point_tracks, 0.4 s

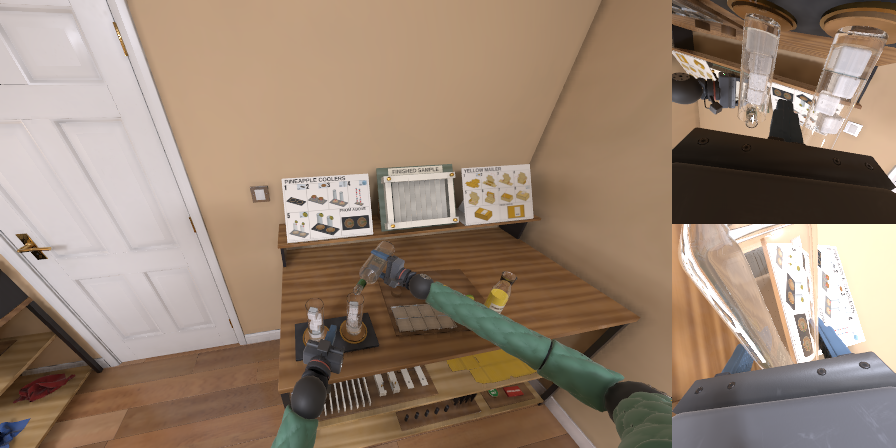R 154 152 920, -72 -34 60, 4 -89 -45, 75. L -10 348 735, 27 -37 89, -96 -14 23, 0. Base. Camera 802, 0 -86 -51
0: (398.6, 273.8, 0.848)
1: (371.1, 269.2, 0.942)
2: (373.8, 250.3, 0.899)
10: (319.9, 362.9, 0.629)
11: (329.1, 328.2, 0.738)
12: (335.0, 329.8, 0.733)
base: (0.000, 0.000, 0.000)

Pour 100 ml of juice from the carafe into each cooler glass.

0: (398.0, 277.0, 0.856)
1: (370.5, 271.8, 0.942)
2: (373.5, 255.9, 0.917)
10: (319.9, 362.9, 0.629)
11: (329.1, 328.2, 0.737)
12: (335.0, 329.8, 0.733)
